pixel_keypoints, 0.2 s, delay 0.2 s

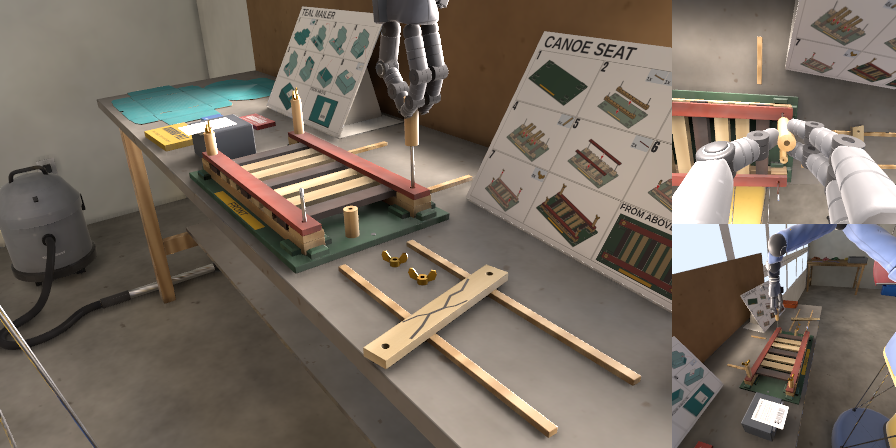R 113 -188 897, 11 91 39, 50 29 -82, 7, tips 0 -16 176, 15 13 178, -15 13 177. Base. Camera 1244, -8 -90 -43

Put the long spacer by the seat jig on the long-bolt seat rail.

R567204505568324502576326508t500517492i500485494m500486494 B500500500
